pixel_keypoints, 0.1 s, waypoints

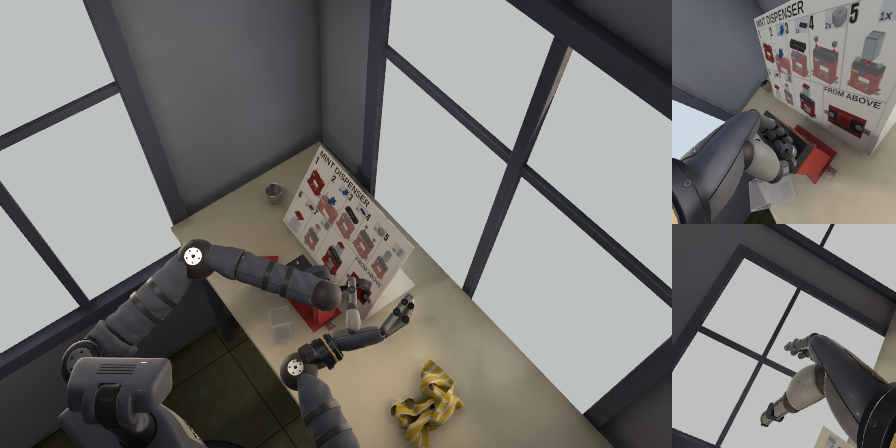R 87 133 1260, 31 -90 30, 95 27 -17, 96, tips 15 -12 123, 21 106 124, 4 106 125, -13 107 122, -28 104 102. L -35 180 1681, 0 54 84, 24 82 -52, 19, tips 16 -30 124, 24 -64 126, 6 -62 124, -9 -40 59, -21 -40 54. Base. Camera 1686, 0 -54 -84

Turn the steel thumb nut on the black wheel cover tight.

R525685500515586500571611500 L485568500485607502487594498t499489497i499507498m500503498r500500499l500499498 B500500500
